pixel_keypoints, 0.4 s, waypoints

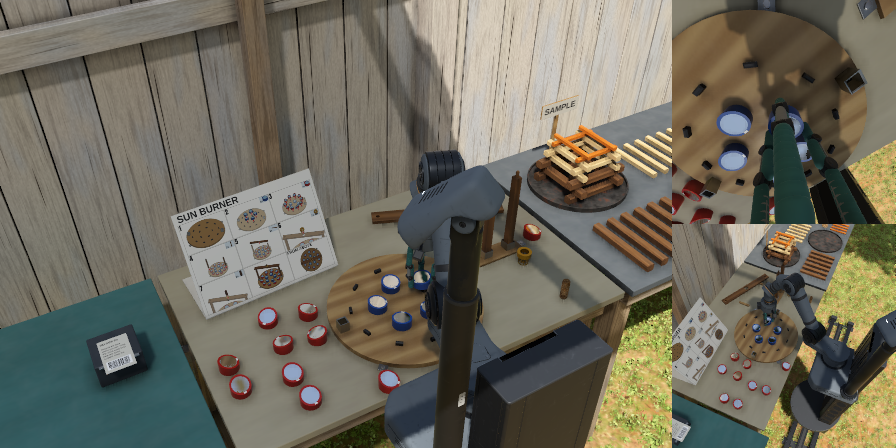R 238 152 1979, 3 79 62, 88 -31 35, 52. Base. Camera 1409, -4 -79 -62

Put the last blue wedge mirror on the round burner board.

R587537504576593504594580504 B500500500
